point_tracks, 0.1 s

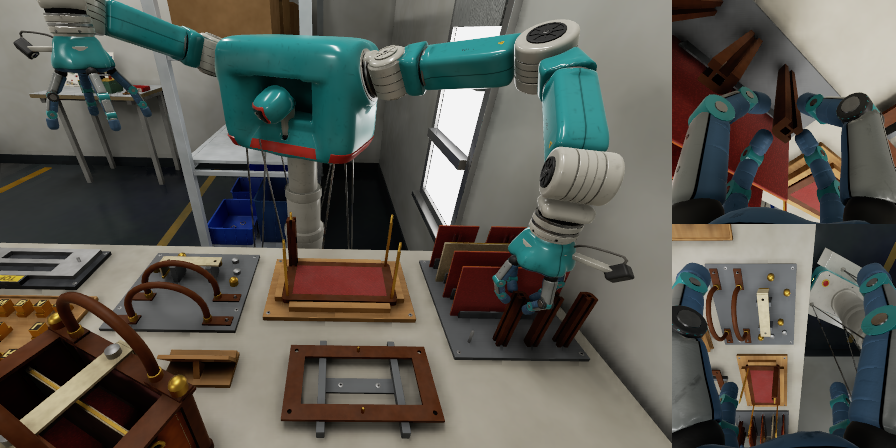R -424 -196 568, -2 85 52, 71 -36 61, 126, tips 0 -73 123, 72 0 123, 0 72 123, -72 0 123. L 303 119 512, -3 84 53, 0 53 -85, 32, tips 0 23 123, 23 0 123, 0 -23 123, -23 0 123. Base. Camera 1306, 3 -85 -53
0: (75.1, 39.1, 0.506)
1: (51.6, 121.9, 0.524)
2: (145.4, 110.1, 0.613)
3: (0.000, -0.073, 0.123)
4: (0.072, 0.000, 0.123)
5: (0.000, 0.072, 0.123)
6: (-0.072, 0.000, 0.123)
10: (548.4, 235.6, 0.448)
11: (527.9, 307.9, 0.490)
12: (512.0, 284.6, 0.534)
13: (0.000, 0.023, 0.123)
14: (0.023, 0.000, 0.123)
15: (0.000, -0.023, 0.123)
16: (-0.023, 0.000, 0.123)
base: (0.000, 0.000, 0.000)

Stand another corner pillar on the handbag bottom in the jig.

0: (75.0, 39.2, 0.506)
1: (51.6, 122.0, 0.524)
2: (145.4, 110.2, 0.613)
10: (547.4, 235.3, 0.450)
11: (527.9, 307.9, 0.491)
12: (512.0, 284.9, 0.535)
15: (0.000, -0.023, 0.124)
